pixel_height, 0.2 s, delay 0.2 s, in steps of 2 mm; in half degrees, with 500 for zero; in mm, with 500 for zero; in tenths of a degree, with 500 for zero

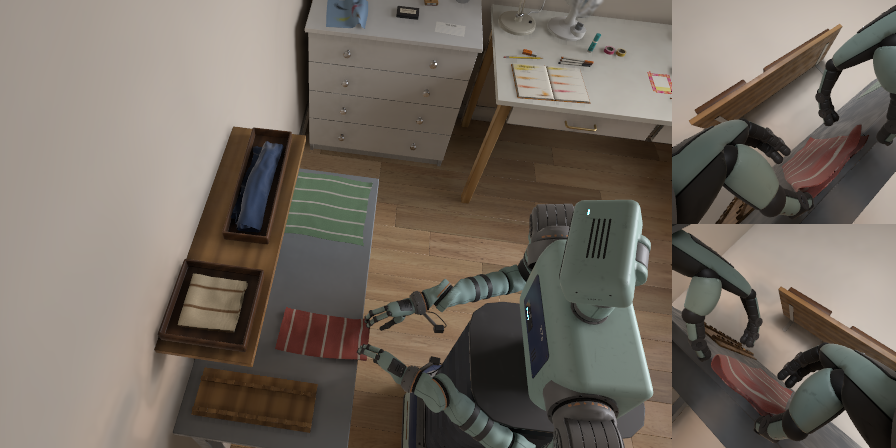R 158 1283 524, -66 70 -27, -71 -70 -8, 46, tips 13 10 104, 18 68 105, 3 68 105. L 136 1277 438, -55 72 41, 68 68 -28, 46, tips 13 -10 104, 18 -69 105, 3 -69 105. Base. Camera 2111, 3 83 55, 100 -4 0

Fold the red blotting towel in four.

R370326405498507503501t500500500i500500500m500501500 L367354406505494505500t500500500i500500500m500500500 B500500500
